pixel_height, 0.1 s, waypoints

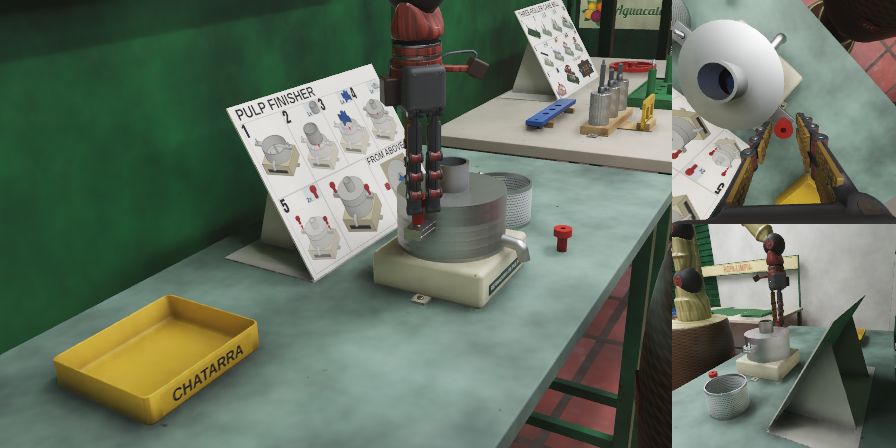R 96 338 953, 0 100 1, 18 1 -98, 39. Base. Camera 510, -2 37 93, 100 5 0

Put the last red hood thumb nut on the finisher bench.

R417192172500606500500 B500501500
